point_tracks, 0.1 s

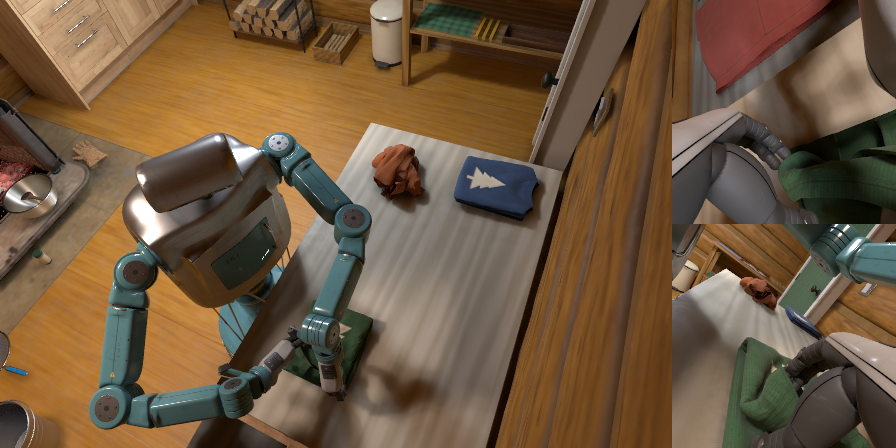R -116 343 1188, 26 22 94, 64 -77 0, 58, tips 15 10 125, 21 83 125, 4 84 125. L 7 383 1143, 26 22 94, -4 -97 24, 58, tips 15 -10 124, 21 -84 125, 4 -83 126. Base. Camera 1223, -11 -55 -83
0: (273.9, 353.9, 1.075)
1: (282.1, 362.8, 1.187)
2: (300.9, 340.2, 1.188)
3: (0.015, 0.010, 0.125)
4: (0.021, 0.083, 0.125)
5: (0.004, 0.084, 0.125)
10: (324.3, 376.7, 1.031)
11: (337.1, 356.0, 1.153)
12: (338.4, 388.0, 1.134)
13: (0.015, -0.010, 0.124)
14: (0.021, -0.084, 0.125)
15: (0.004, -0.083, 0.126)
base: (0.000, 0.000, 0.000)

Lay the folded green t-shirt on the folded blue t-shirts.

0: (274.8, 351.6, 1.076)
1: (281.8, 363.1, 1.185)
2: (301.0, 340.6, 1.190)
4: (0.021, 0.083, 0.126)
5: (0.004, 0.083, 0.126)
10: (324.8, 374.7, 1.031)
11: (336.9, 356.3, 1.154)
12: (337.5, 388.5, 1.132)
15: (0.004, -0.083, 0.125)
